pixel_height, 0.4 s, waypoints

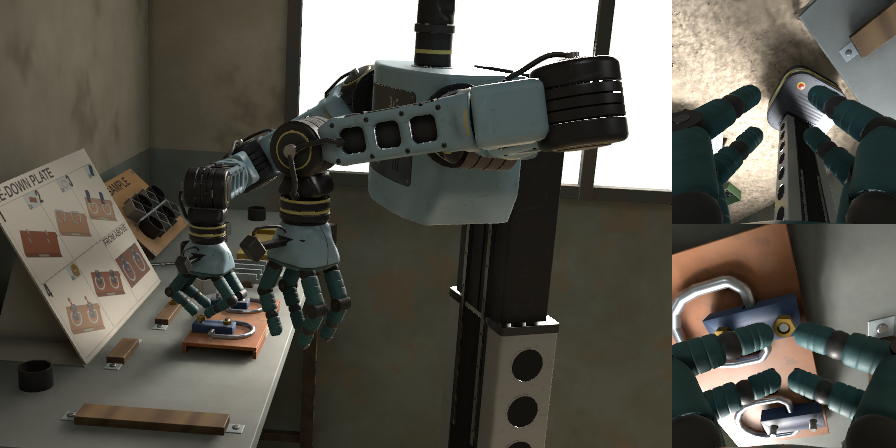R -195 509 1368, 0 100 0, -94 0 33, 12, tips 19 -14 110, 19 14 110, -19 10 108, -19 -10 108. L -26 375 987, 1 100 -1, -70 1 72, 33, tips 19 25 131, 19 -25 131, -19 -25 131, -19 25 131. Base. Camera 546, 1 24 97, 100 -4 0

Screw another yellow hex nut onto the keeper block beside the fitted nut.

R194316037501371500501t500499499i500500499m500503500r500496500 L300326171500500500501t500500500i500500500m500499500r500500500 B500500500
